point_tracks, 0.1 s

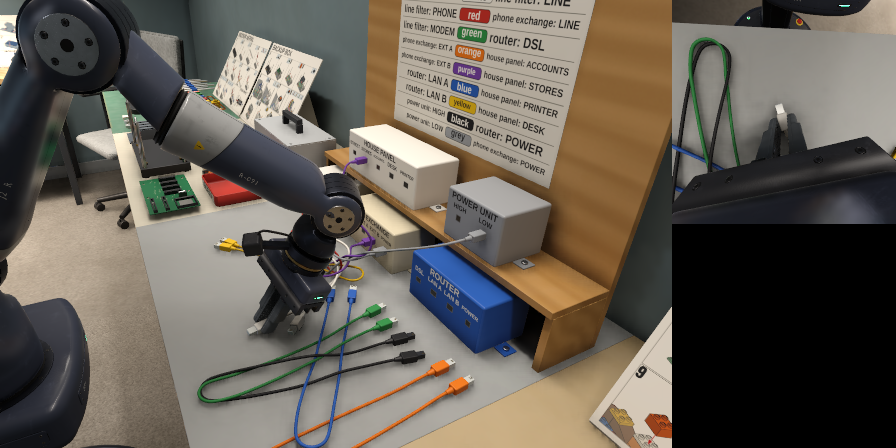R -107 147 706, -48 77 42, -57 -64 52, 13. Base. Camera 486, 1 -88 -48
0: (300.1, 261.5, 0.655)
1: (270.4, 327.2, 0.697)
2: (259.9, 311.3, 0.714)
base: (0.000, 0.000, 0.000)

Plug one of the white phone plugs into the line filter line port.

0: (299.9, 261.9, 0.655)
1: (269.2, 325.9, 0.699)
2: (260.8, 313.0, 0.713)
